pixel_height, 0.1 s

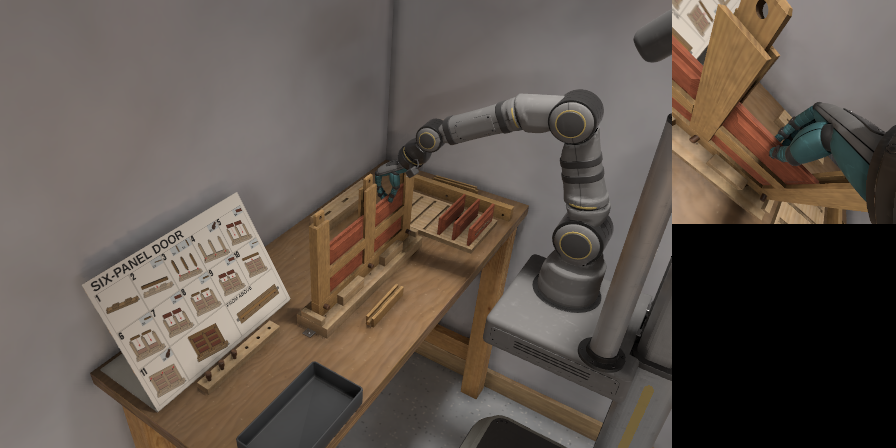R 126 769 1251, 1 100 -4, -83 3 56, 4, tips 12 30 105, 17 47 105, 3 47 104. Base. Camera 979, 0 56 83, 100 0 0

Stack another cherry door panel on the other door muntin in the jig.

R386193219500500500501t500499500i500501500m500501500 B500500500
